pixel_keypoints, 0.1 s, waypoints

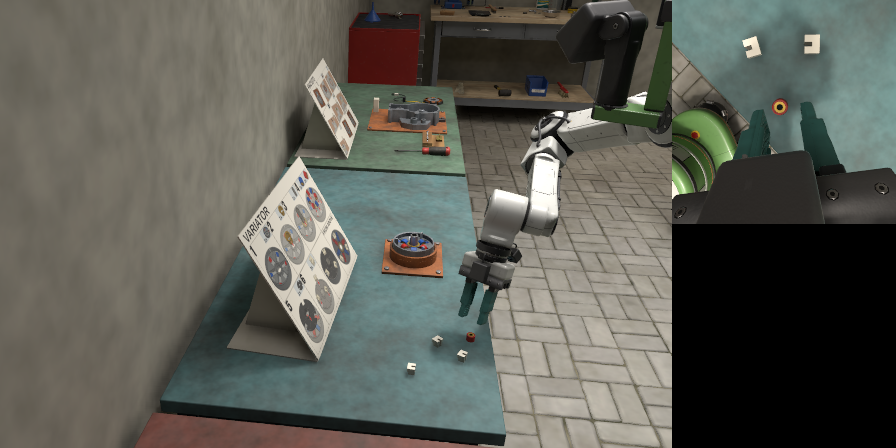R 284 187 1270, -24 95 18, -77 -30 56, 32. Base. Camera 799, 1 -89 -46

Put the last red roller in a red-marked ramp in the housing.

R654558497649648496626634496 B499500500
